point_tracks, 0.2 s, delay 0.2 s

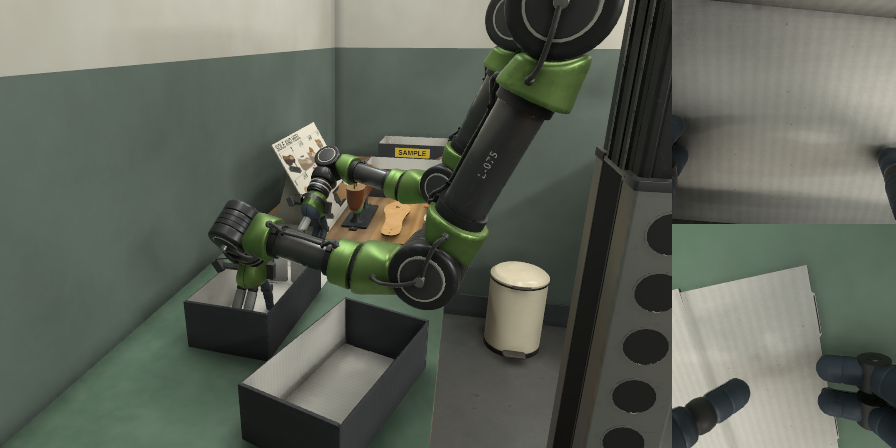R -71 65 1373, -13 97 18, 40 -12 91, 40, tips 0 -29 129, 12 27 131, -12 28 130. L -162 194 1042, -4 94 34, 30 -31 90, 126, tips 0 75 146, 12 -74 146, -12 -74 147. Base. Camera 552, 0 -94 -34
0: (313.8, 202.9, 1.351)
1: (303.0, 249.5, 1.346)
2: (313.1, 245.8, 1.400)
3: (0.000, -0.029, 0.129)
4: (0.012, 0.027, 0.131)
5: (-0.012, 0.028, 0.130)
10: (253.4, 265.2, 1.001)
11: (268.9, 303.4, 1.108)
12: (236.9, 338.8, 0.976)
13: (0.000, 0.075, 0.146)
14: (0.012, -0.074, 0.146)
15: (-0.012, -0.074, 0.147)
base: (0.000, 0.000, 0.000)

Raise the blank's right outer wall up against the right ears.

0: (318.9, 201.1, 1.370)
1: (306.4, 246.5, 1.359)
2: (316.9, 244.5, 1.413)
4: (0.012, 0.027, 0.130)
5: (-0.012, 0.027, 0.130)
10: (253.9, 269.2, 1.004)
11: (267.9, 309.3, 1.104)
12: (238.3, 341.4, 0.980)
13: (0.000, 0.065, 0.150)
15: (-0.012, -0.069, 0.148)
